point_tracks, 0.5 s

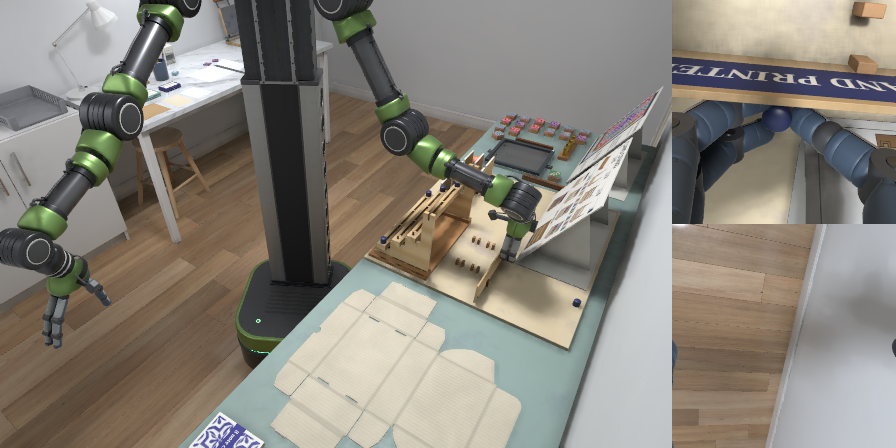R -575 215 1013, -3 89 46, -33 43 -84, 126, tips 0 -75 146, 12 74 147, -12 74 147. L 495 86 1271, 2 79 62, 59 -51 63, 7, tips 0 11 145, 12 -13 147, -12 -13 146. Base. Camera 914, -3 -79 -61
0: (66.9, 273.8, 0.958)
1: (104.5, 299.7, 1.074)
2: (52.2, 339.1, 0.951)
3: (0.000, -0.075, 0.146)
4: (0.012, 0.074, 0.147)
5: (-0.012, 0.074, 0.147)
10: (519.7, 219.8, 1.198)
11: (511.5, 250.8, 1.280)
12: (508.2, 256.1, 1.263)
13: (0.000, 0.011, 0.145)
14: (0.012, -0.013, 0.147)
15: (-0.012, -0.013, 0.146)
base: (0.000, 0.000, 0.000)

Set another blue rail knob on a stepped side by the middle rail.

0: (66.6, 273.7, 0.958)
1: (104.4, 299.6, 1.075)
2: (52.0, 339.0, 0.952)
10: (509.4, 180.4, 1.148)
11: (501.2, 216.3, 1.227)
12: (498.1, 219.7, 1.215)
13: (0.000, 0.003, 0.141)
14: (0.012, -0.005, 0.144)
15: (-0.012, -0.006, 0.143)
